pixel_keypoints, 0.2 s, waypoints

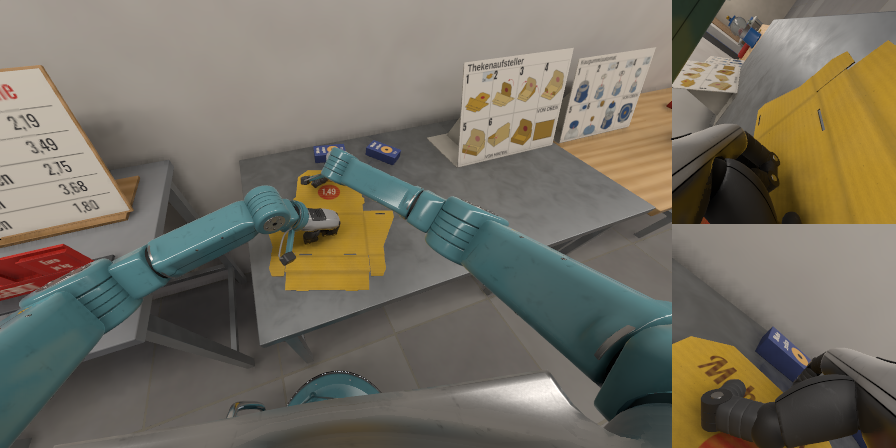R -7 -148 723, 0 39 92, -1 -92 39, 24, tips 70 22 91, 16 79 109, 6 44 74. L -30 34 600, -3 45 89, -90 38 -22, 6, tips 15 -20 106, 20 -42 64, 6 -40 64. Base. Camera 499, 0 -60 -80

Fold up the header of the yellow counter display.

R497391493497436496497422491t500500499i500495499m500500499 L486489519482524515493517517t501501501i500501500m500500500 B500500500
